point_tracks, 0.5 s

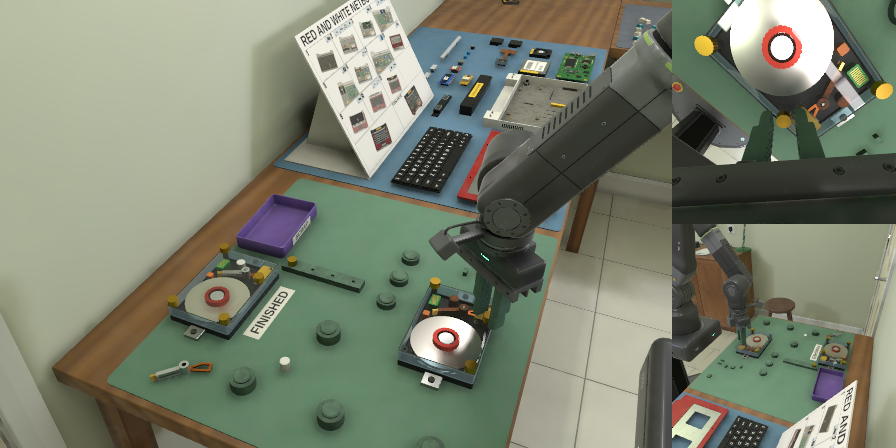R 207 120 799, 2 81 59, -46 -52 72, 21. Base. Camera 616, -2 -81 -59
0: (501.1, 241.5, 0.729)
1: (498.0, 321.1, 0.785)
2: (478.3, 302.2, 0.814)
base: (0.000, 0.000, 0.000)

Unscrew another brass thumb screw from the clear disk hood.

0: (501.2, 241.8, 0.729)
1: (488.9, 317.1, 0.791)
2: (487.2, 306.6, 0.807)
